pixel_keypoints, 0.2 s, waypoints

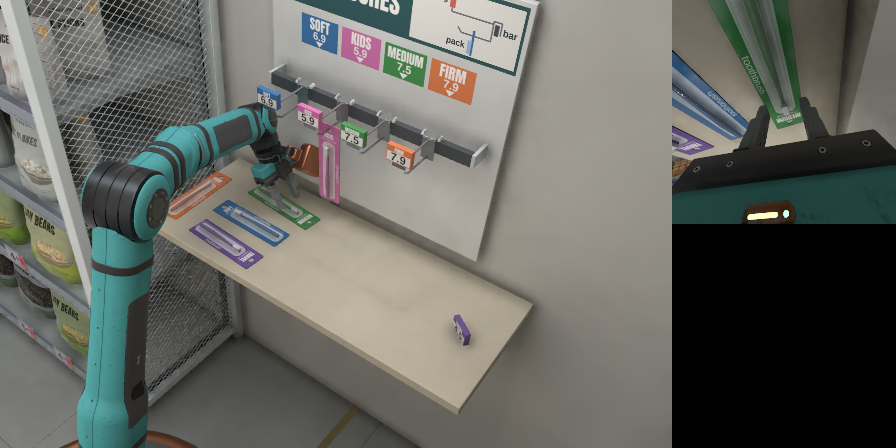R -124 -65 1720, 30 81 50, 67 -55 49, 42. Camera 1111, 4 -76 -65

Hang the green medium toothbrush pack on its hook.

R436408505443477504460458504
